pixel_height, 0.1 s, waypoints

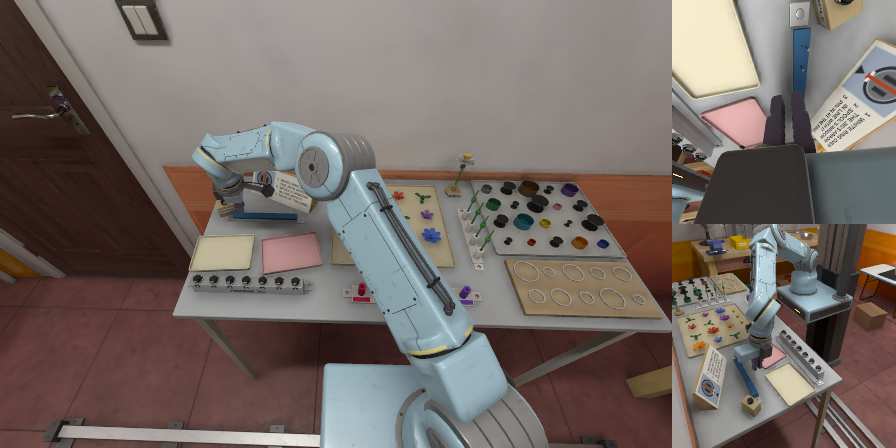R -260 603 552, -2 99 15, -13 -15 98, 8. Base. Camera 698, 0 77 63, 100 0 0

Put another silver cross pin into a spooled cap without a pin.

R242205080489510511501 B500500500
